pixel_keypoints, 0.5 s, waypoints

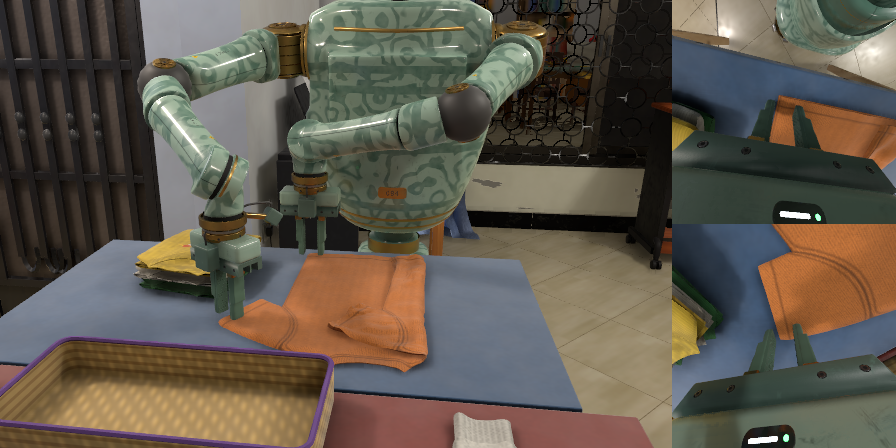R -166 130 897, 0 95 32, 77 20 -61, 25. L -48 47 1145, 1 95 33, 99 4 -14, 26. Base. Camera 437, 0 -95 -32

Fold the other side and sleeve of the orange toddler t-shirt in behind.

R388525505 L474454503486542503463540503
